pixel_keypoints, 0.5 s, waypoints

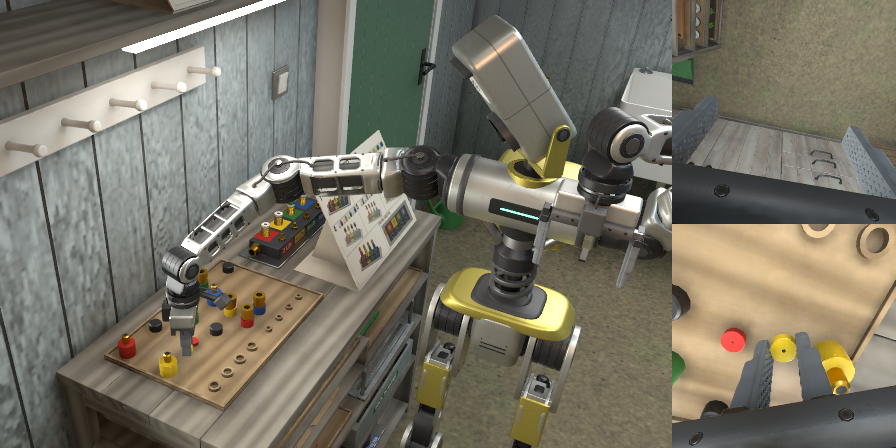R -319 261 1466, -6 86 51, 8 51 -86, 21. L 360 62 1008, -6 86 51, 90 27 -35, 110. Base. Camera 1857, 6 -86 -51

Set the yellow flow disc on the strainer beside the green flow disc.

R362559519365620516363634520 L761455501 B500500500
